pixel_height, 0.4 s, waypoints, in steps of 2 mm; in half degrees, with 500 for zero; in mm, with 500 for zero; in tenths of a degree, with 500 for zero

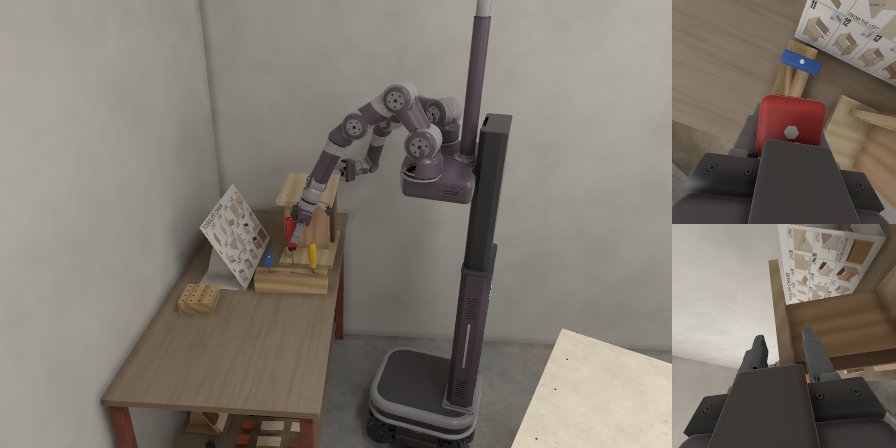R -28 864 2182, -84 1 -55, 0 100 2, 46. L -155 919 1711, -38 92 -6, -12 1 99, 46. Base. Camera 1908, 0 45 89, 100 0 0

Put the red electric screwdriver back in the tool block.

R329174522 L291238488500500500490 B500500500
